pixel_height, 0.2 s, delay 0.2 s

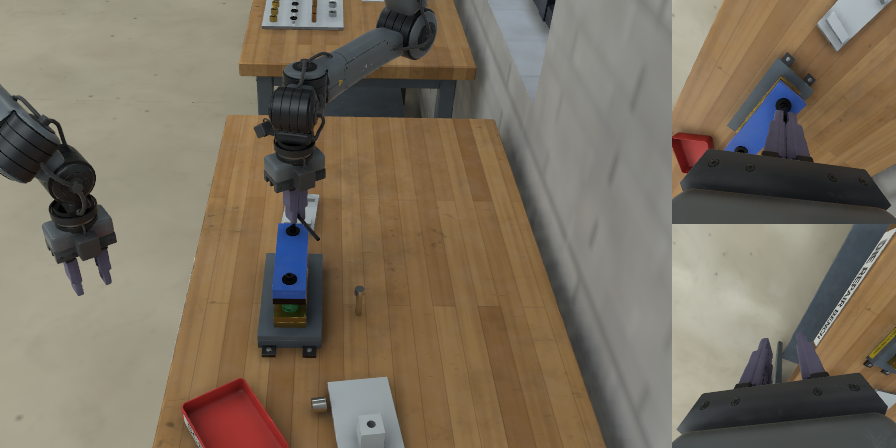R -381 819 887, 0 100 0, 81 0 58, 36. L -55 796 1046, 0 100 0, 86 0 50, 5. Base. Camera 963, 1 62 79, 100 -2 0

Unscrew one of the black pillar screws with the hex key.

R090279144 L294213166500500500495 B500500500
